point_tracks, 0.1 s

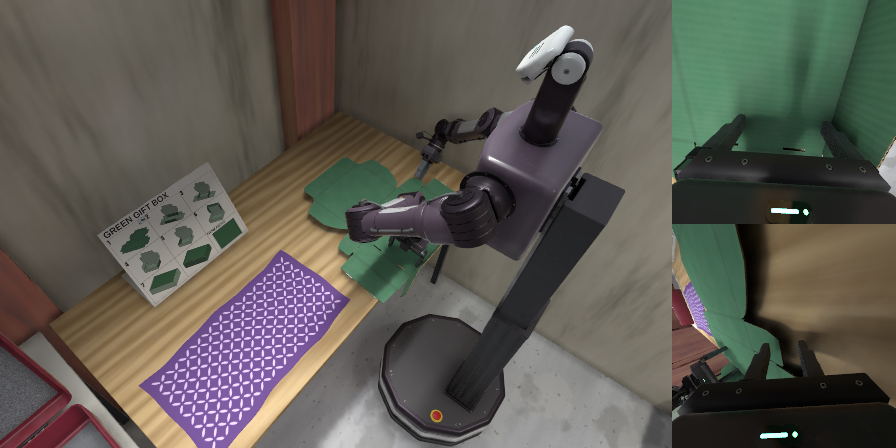R 344 -201 1805, -46 86 20, 45 4 89, 40. L 245 105 1570, -12 56 82, 76 58 -29, 109. Base. Camera 2073, 1 -64 -77
0: (433.1, 148.1, 1.781)
1: (416.3, 173.2, 1.778)
2: (420.4, 175.3, 1.831)
10: (412.0, 234.1, 1.472)
11: (417.8, 263.2, 1.552)
12: (388.9, 241.6, 1.589)
base: (0.000, 0.000, 0.000)

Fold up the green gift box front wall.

0: (431.8, 149.3, 1.777)
1: (414.9, 174.4, 1.774)
2: (419.1, 176.4, 1.827)
10: (412.7, 236.6, 1.475)
11: (418.0, 265.4, 1.556)
12: (389.1, 243.3, 1.592)
